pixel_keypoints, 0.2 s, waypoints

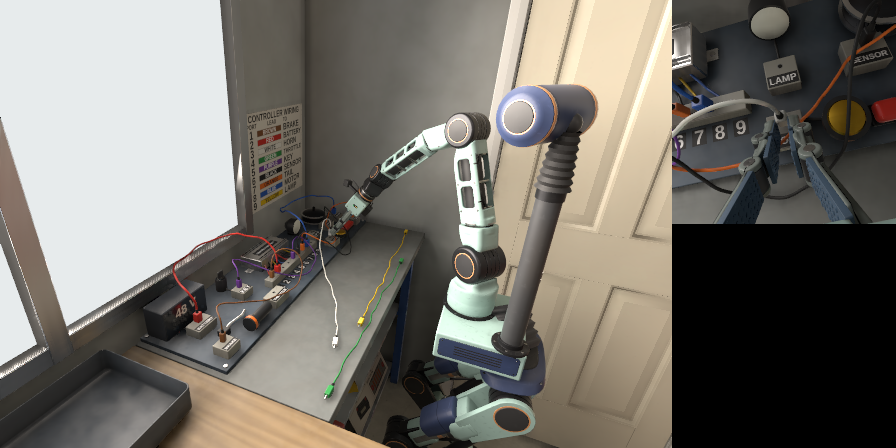R 0 19 1442, -56 65 52, 38 -36 85, 12. Base. Camera 678, 3 -91 -40

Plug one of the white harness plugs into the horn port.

R517475500497508504499505497 B500500500
